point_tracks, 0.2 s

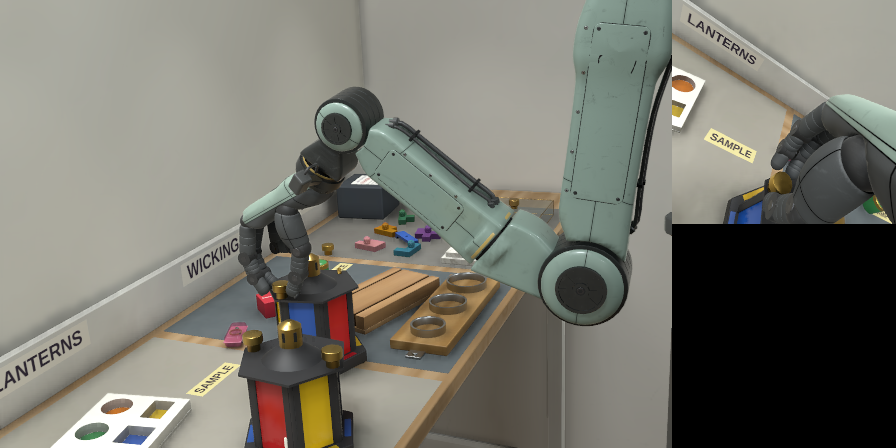R -77 82 1189, 8 95 29, -82 -10 56, 26, tips 20 35 148, 30 79 150, 8 80 149, -13 49 78. Base. Camera 562, -8 -95 -29
0: (270.7, 198.7, 1.154)
1: (292.3, 284.1, 1.176)
2: (266.6, 279.4, 1.202)
3: (0.020, 0.035, 0.148)
4: (0.030, 0.079, 0.150)
5: (0.008, 0.080, 0.149)
6: (-0.013, 0.049, 0.078)
base: (0.000, 0.000, 0.000)

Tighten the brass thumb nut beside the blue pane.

0: (270.9, 198.2, 1.154)
1: (293.7, 282.1, 1.182)
2: (265.5, 280.3, 1.197)
5: (0.008, 0.079, 0.149)
6: (-0.013, 0.049, 0.079)
